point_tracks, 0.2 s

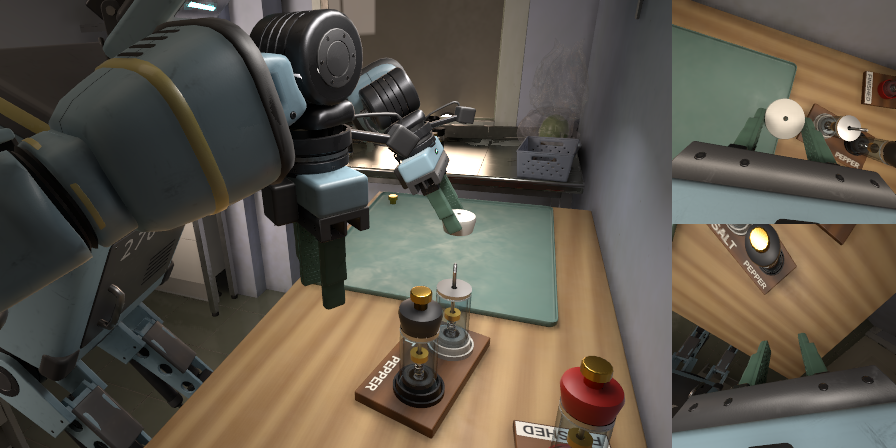R -14 58 442, 5 91 40, 48 33 -81, 39. L 186 -11 704, 52 83 19, -33 40 -85, 51. Base. Camera 1272, -5 -91 -41
0: (311.7, 164.2, 0.393)
1: (307.6, 269.2, 0.466)
2: (334.9, 295.8, 0.418)
10: (416.7, 149.8, 0.681)
11: (451.1, 225.1, 0.674)
12: (455.7, 207.5, 0.734)
base: (0.000, 0.000, 0.000)

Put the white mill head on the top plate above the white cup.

0: (311.4, 164.0, 0.393)
1: (307.4, 269.0, 0.466)
2: (334.7, 295.6, 0.418)
10: (399.9, 151.4, 0.633)
11: (436.1, 232.3, 0.626)
12: (443.3, 214.2, 0.683)
